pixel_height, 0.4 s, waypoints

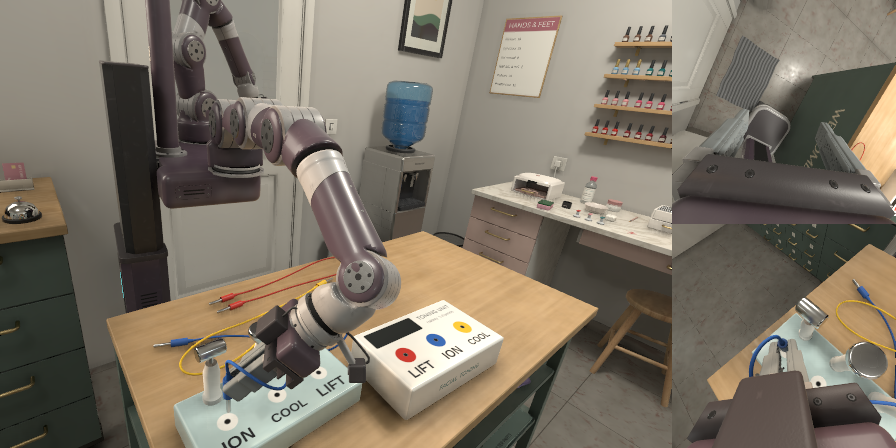R -94 380 376, -69 72 -5, -10 -2 99, 13. L -251 236 1376, 29 96 7, 82 -21 -54, 94. Base. Camera 499, 3 36 93, 100 -9 0

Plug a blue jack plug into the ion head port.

R235393099500500500488 L261141263500500500500 B500500501
